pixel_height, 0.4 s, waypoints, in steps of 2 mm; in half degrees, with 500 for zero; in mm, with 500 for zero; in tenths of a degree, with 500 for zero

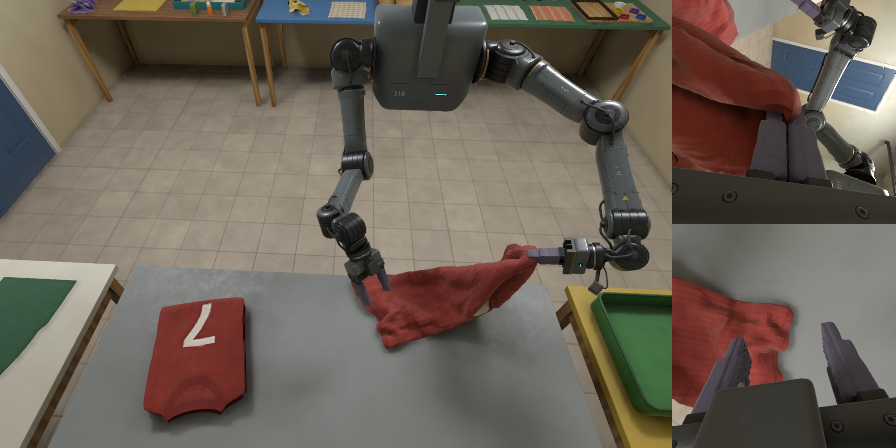R 108 923 525, 37 81 -46, -78 0 -62, 63. L 517 814 574, -92 31 22, -30 -95 7, 6. Base. Camera 1937, 0 76 65, 100 0 0

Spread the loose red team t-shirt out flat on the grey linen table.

R375293505 L531255562500500500494 B500500500
